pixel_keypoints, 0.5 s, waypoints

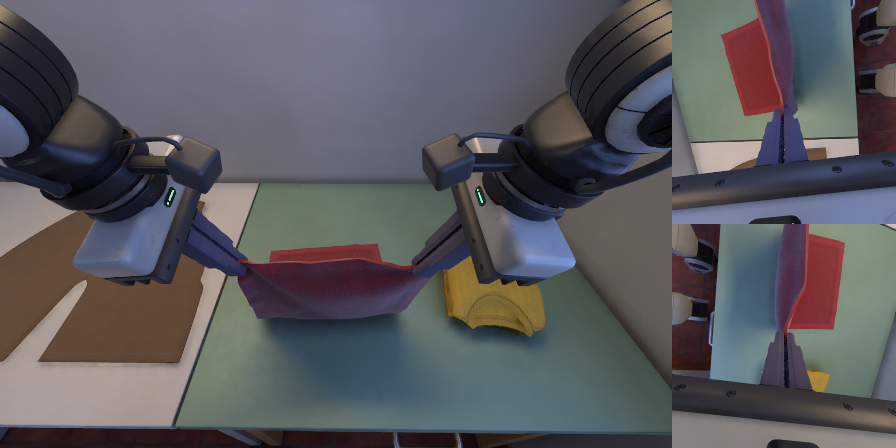R 118 56 349, -17 51 84, 0 -86 51, 3. L -137 55 353, 18 50 85, -1 86 -50, 3. Base. Head 3 45. Camera 1362, 0 -71 -71

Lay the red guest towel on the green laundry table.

R625635574587706504584685507 L358632577398703506401682510 B500500500 E500500
